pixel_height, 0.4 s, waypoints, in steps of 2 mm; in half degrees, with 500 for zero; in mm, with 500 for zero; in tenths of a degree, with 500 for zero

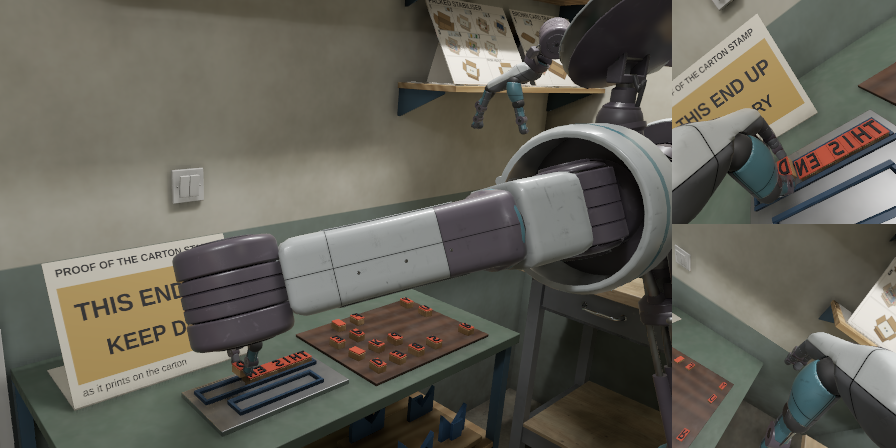R 443 132 1559, 0 100 0, -66 0 75, 119, tips 21 -14 152, 30 130 154, 6 130 155. L -175 613 1107, 0 100 0, 68 0 -74, 15, tips 21 -35 153, 23 -84 154, 9 -55 80. Base. Camera 1500, 1 26 96, 100 -4 0

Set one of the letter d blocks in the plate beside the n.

R499124684500500500500 L240370434500499500485t501492498i501509498m500500500 B500500500
